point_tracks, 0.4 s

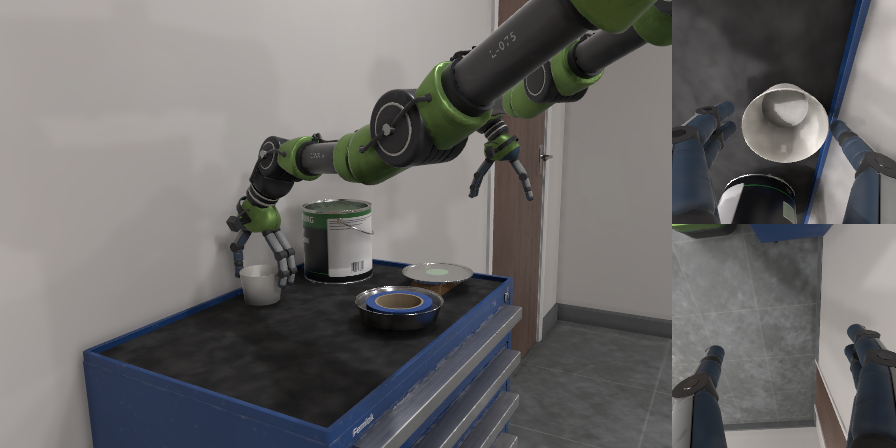R 428 -80 1579, 3 98 20, -84 -8 54, 126, tips 0 -75 146, 12 74 147, -12 74 147. L -143 97 1171, 3 98 20, -82 -9 57, 101, tips 0 59 146, 12 -59 147, -12 -59 147. Camera 382, -3 -98 -20
0: (501.0, 145.9, 1.554)
1: (528.3, 194.0, 1.539)
2: (472.9, 190.7, 1.618)
3: (0.000, -0.075, 0.146)
4: (0.012, 0.074, 0.147)
5: (-0.012, 0.074, 0.147)
10: (257.4, 212.1, 1.147)
11: (237.9, 269.2, 1.205)
12: (285.3, 277.8, 1.136)
13: (0.000, 0.059, 0.146)
14: (0.012, -0.059, 0.147)
15: (-0.012, -0.059, 0.147)

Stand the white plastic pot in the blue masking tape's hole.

0: (501.1, 145.8, 1.554)
1: (528.3, 194.0, 1.539)
2: (472.9, 190.7, 1.618)
10: (257.4, 211.9, 1.147)
11: (242.0, 269.7, 1.199)
12: (280.5, 276.8, 1.143)
13: (0.000, 0.048, 0.146)
14: (0.012, -0.046, 0.147)
15: (-0.012, -0.047, 0.147)
